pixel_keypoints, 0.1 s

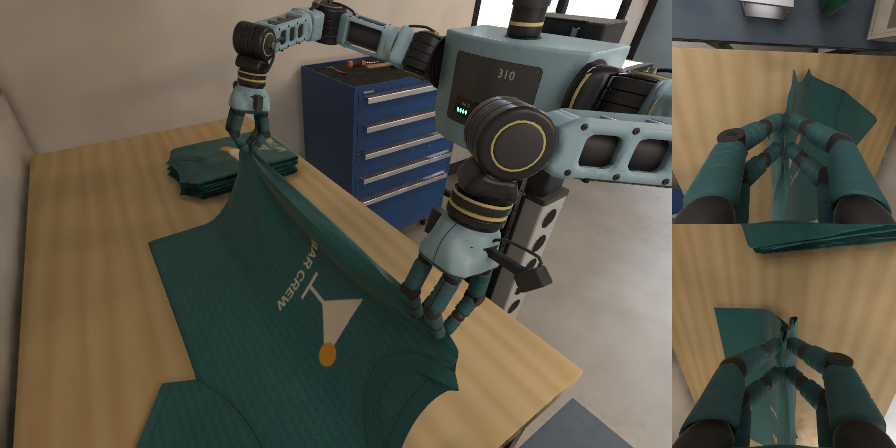R -207 -182 861, -19 87 46, 82 -12 56, 1, tips 18 -7 132, 19 9 132, -19 8 132, -19 -9 132. L 118 110 447, -18 87 46, -82 13 -56, 1, tips 19 10 131, 19 -7 131, -19 -9 131, -19 9 132. Base. Camera 546, 0 -82 -58

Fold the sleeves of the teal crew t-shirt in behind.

R426316530418392530424392525t500529482i500461472m500461471r500537472 L643522558602644552610639546t500474484i500538471m500536473r500463471 B500500500
